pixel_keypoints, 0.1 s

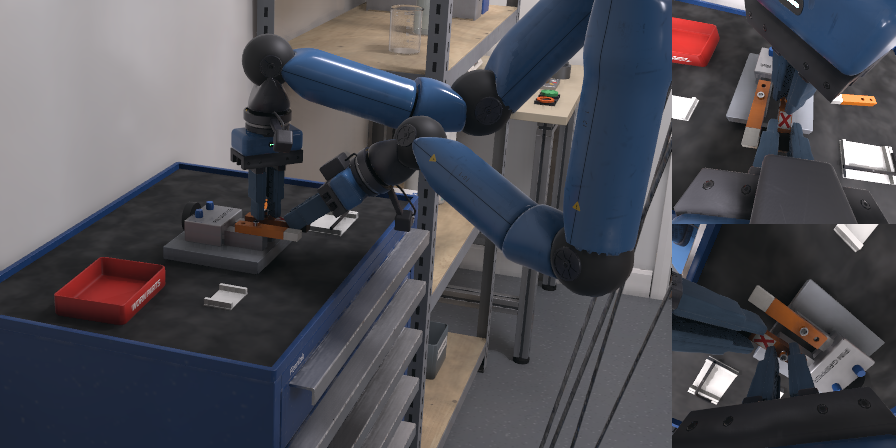R -104 -23 1652, -4 93 36, -88 14 -46, 16. L -55 -9 1639, -77 46 44, 31 -33 89, 17. Base. Camera 639, 4 -93 -35

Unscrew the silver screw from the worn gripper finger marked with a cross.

R431360500441475496417476503 L525431500464486495459492505 B500500500
